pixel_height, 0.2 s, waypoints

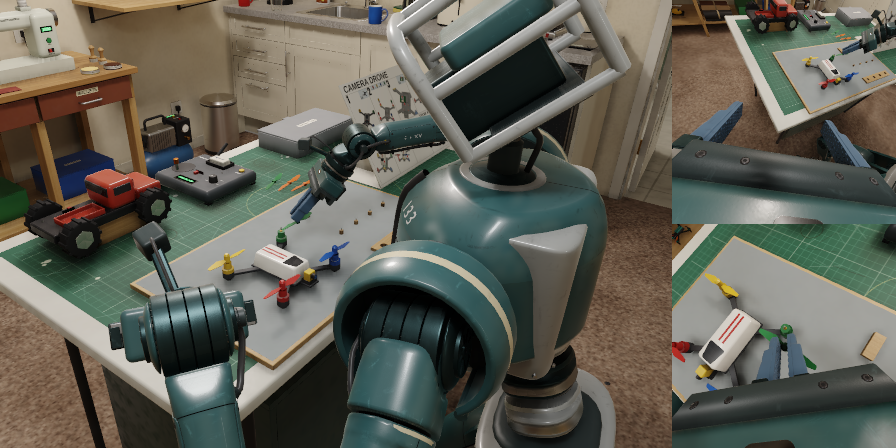R -79 577 1087, -63 77 -10, -15 0 99, 11. L -167 405 501, -27 58 76, 94 1 33, 110. Base. Camera 674, 0 48 87, 100 -1 0

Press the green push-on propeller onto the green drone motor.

R289213096500500500489 L182321268 B500500500
